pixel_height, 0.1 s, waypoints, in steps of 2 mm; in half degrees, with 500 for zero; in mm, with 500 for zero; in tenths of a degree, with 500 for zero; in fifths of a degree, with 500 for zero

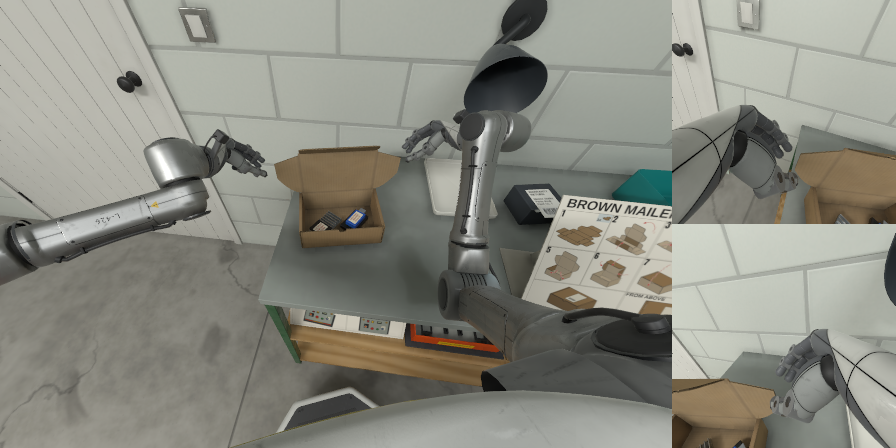R 202 441 607, -68 73 7, 10 0 99, 30, tips 15 28 134, 26 73 135, 7 74 135, -11 44 72. L -197 443 546, 63 73 27, 41 0 -91, 30, tips 15 -28 134, 26 -74 135, 7 -73 135, -11 -43 71. Base. Head -13 51. Camera 1441, 0 78 63, 100 0 0

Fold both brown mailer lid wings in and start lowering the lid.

R399160485500508500499t500500500i500500500m500500500r500500500 L265164494500499500501t500500500i500501500m500500500r500500500 B500500500 E503499
